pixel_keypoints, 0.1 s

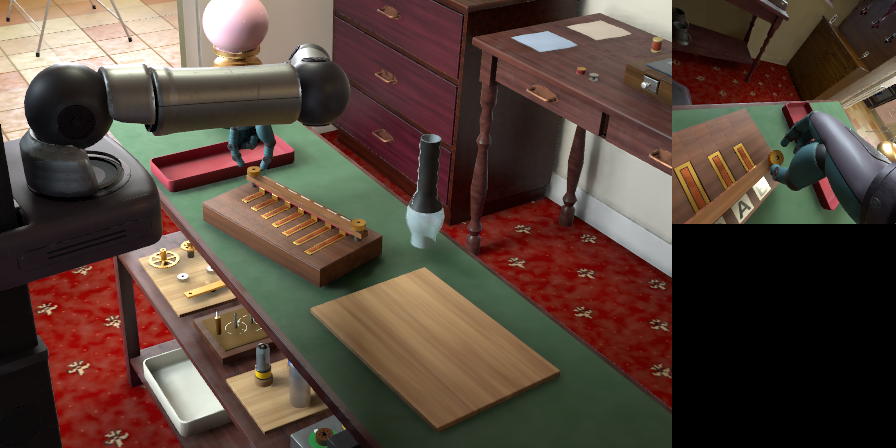R -162 -120 1854, -1 86 51, -96 -15 24, 19, tips 15 24 124, 15 70 125, 7 45 70, -10 40 62, -22 40 56. Base. Camera 940, 2 -86 -51

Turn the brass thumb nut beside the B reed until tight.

R414322500423406505407409495t500500500i500500500m500499504r500501503l500500502 B500500500
